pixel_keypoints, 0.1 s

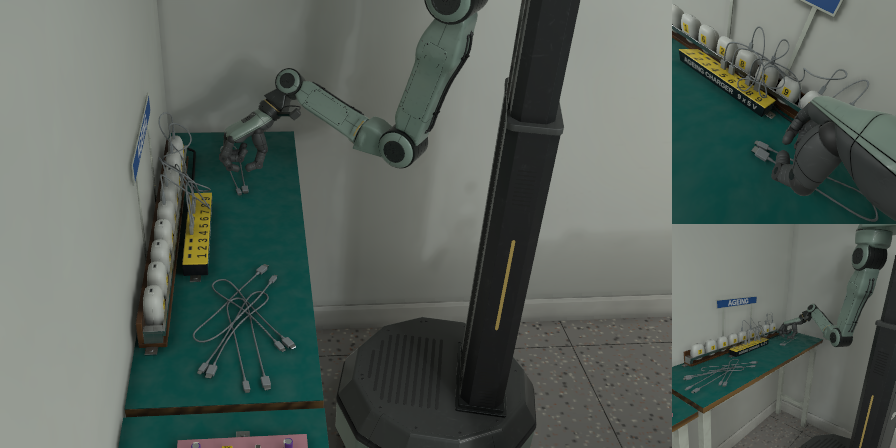R -246 -137 2107, -8 94 34, -95 3 -32, 4, tips 22 40 129, 24 74 131, 8 52 90, -13 48 80. Base. Camera 1114, 4 -83 -56

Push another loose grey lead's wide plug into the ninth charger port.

R407357506413424503401425503t500500500i500500500m499500500r500500500 B500500500
